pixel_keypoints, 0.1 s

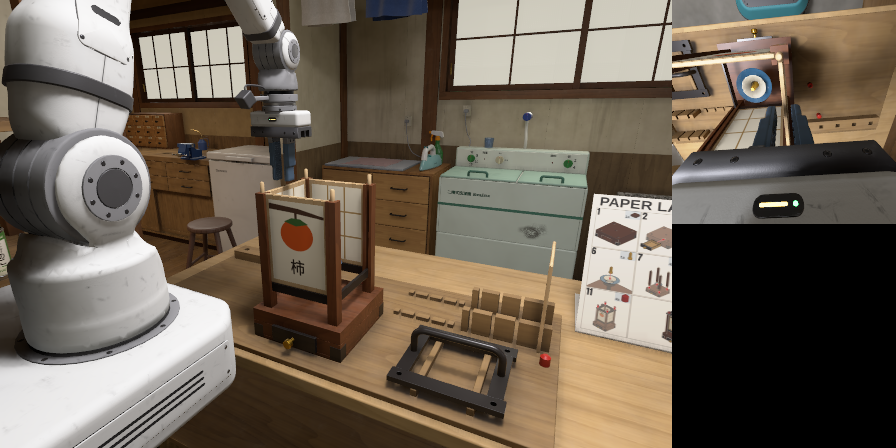R -104 -99 808, 2 95 31, -87 -14 47, 18. Base. Camera 482, -2 -95 -30

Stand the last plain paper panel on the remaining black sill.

R451296481463394482447392482
